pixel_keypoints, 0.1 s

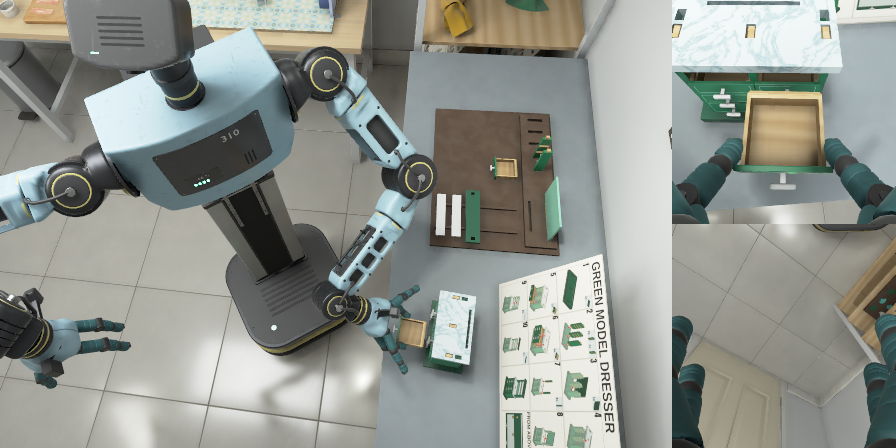R -432 224 841, 7 41 91, 88 -45 13, 112, tips 19 -66 131, 19 66 131, -19 66 131, -19 -66 131. L 165 241 1116, 80 38 47, -20 90 -38, 112, tips 18 92 115, 19 -92 115, -19 -35 132, -19 35 132. Base. Camera 1261, -7 -41 -91

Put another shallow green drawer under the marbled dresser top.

R206673500 L538638506573705506581621506t500500500i500500500m500515498r500484497 B500500500
